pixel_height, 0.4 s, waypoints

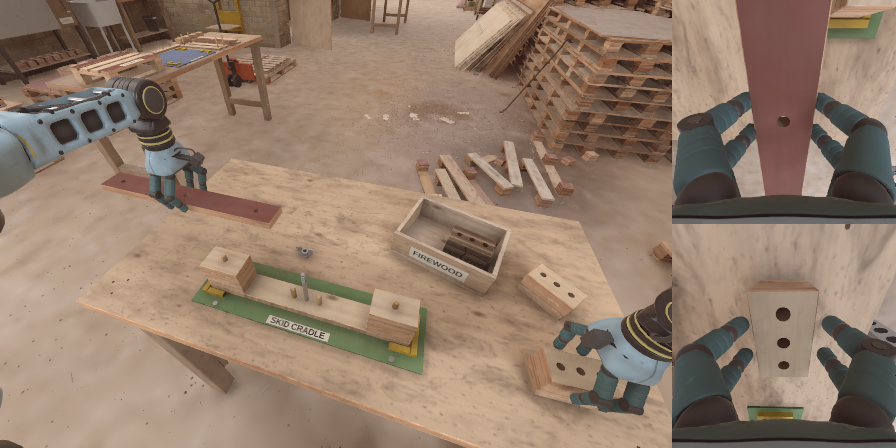R 410 490 141, 0 100 0, -25 0 -97, 68, tips 19 -41 131, 19 44 131, -19 44 131, -19 -42 131. L -350 397 488, 0 100 0, -30 0 -95, 51, tips 19 33 130, 19 -34 131, -19 -34 131, -19 33 131. Base. Camera 563, 0 71 71, 100 0 0

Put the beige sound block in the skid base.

R576374060501500500487t500506500i500492500m500493500r500508500 L185195167501500500486t500478495i500537487m500537487r500464487 B500500500
